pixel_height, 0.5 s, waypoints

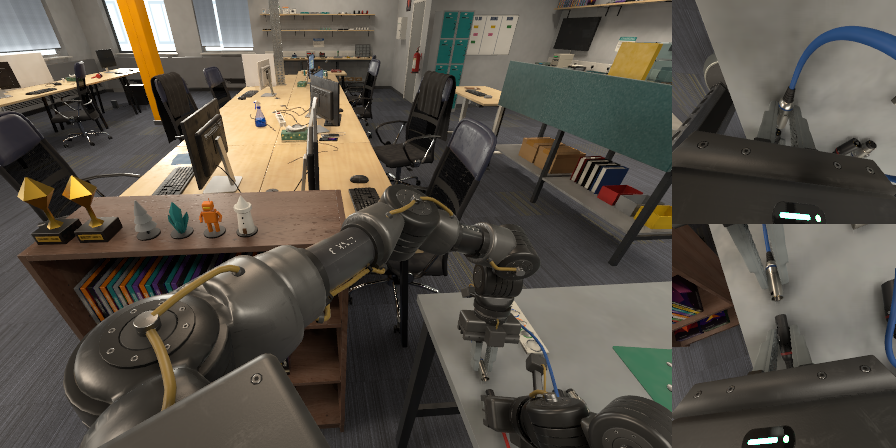R 316 624 302, 4 82 57, 100 0 -8, 18. L 324 625 389, -2 95 -31, 100 0 -8, 18. Base. Camera 642, 0 54 84, 100 0 0

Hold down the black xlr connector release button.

R494404016500500500482 L480363015500500500482 B500500500
